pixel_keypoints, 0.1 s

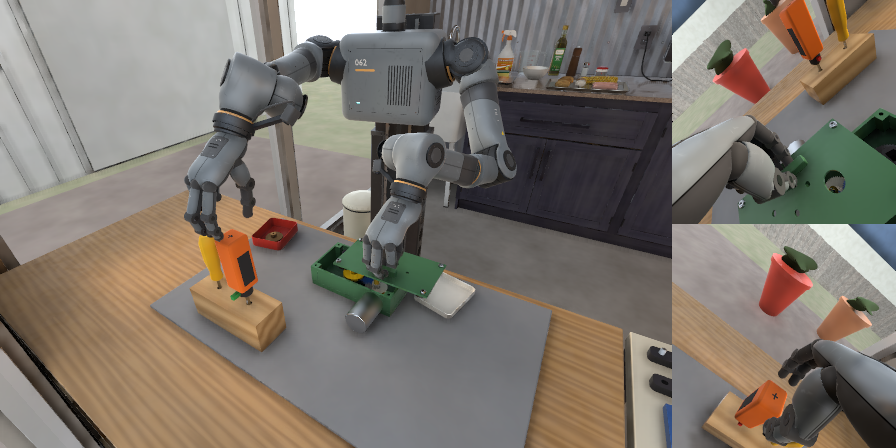R -173 -7 570, 6 84 53, -56 47 -68, 55, tips 17 11 123, 27 82 125, 6 82 124, -13 40 66. L 90 80 671, 8 83 55, 62 -47 63, 6, tips 18 -37 124, 25 -60 124, 6 -58 124, -13 -38 60. Camera 548, -4 -85 -53

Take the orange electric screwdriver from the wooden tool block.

R376391499411478500374512493t500501500i500500500m500500500r500500500 L533481514538554510531563516t504470487i499514494m500514493r500500500
